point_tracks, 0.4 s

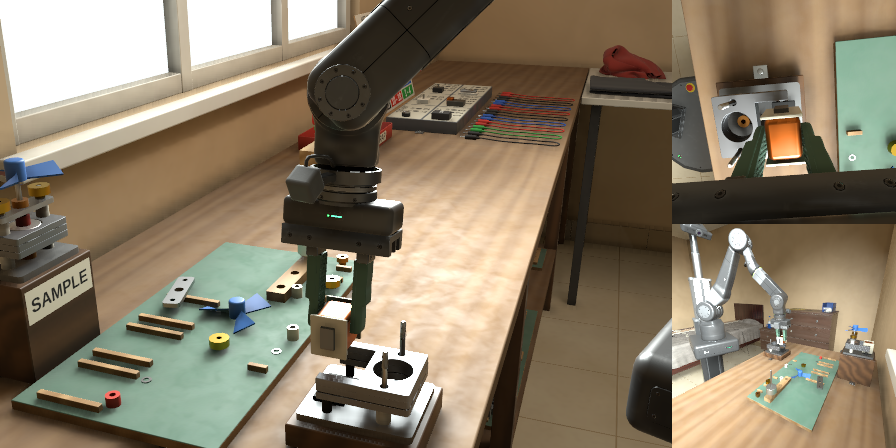R 1 93 740, -6 98 19, -94 -12 33, 34. Base. Camera 466, 0 -94 -35
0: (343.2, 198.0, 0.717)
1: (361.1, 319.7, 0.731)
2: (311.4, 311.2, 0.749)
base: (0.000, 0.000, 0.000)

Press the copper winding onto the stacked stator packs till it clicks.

0: (342.8, 207.7, 0.719)
1: (344.9, 326.1, 0.739)
2: (326.4, 322.9, 0.745)
